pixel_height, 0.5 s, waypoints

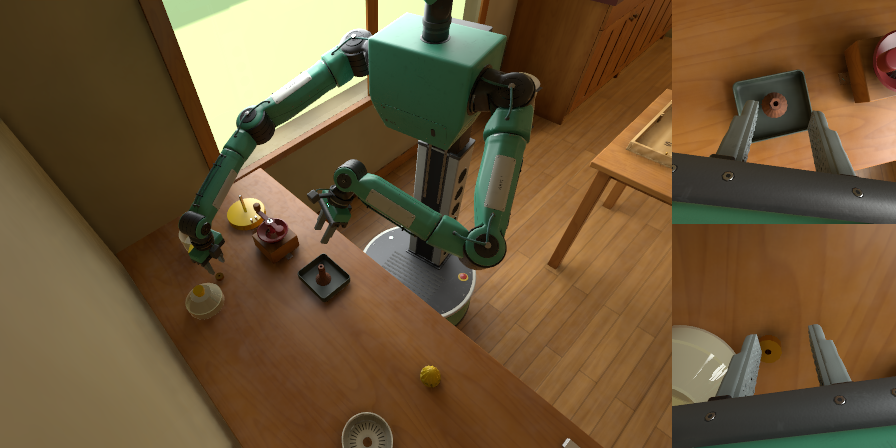R -490 1084 782, -1 100 1, 46 0 89, 44. L -112 896 743, -45 88 -17, -35 0 94, 46. Base. Camera 1126, -6 76 65, 100 8 0

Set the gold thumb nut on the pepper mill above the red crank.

R214267042500500500500 L321232230500500500500 B500500500
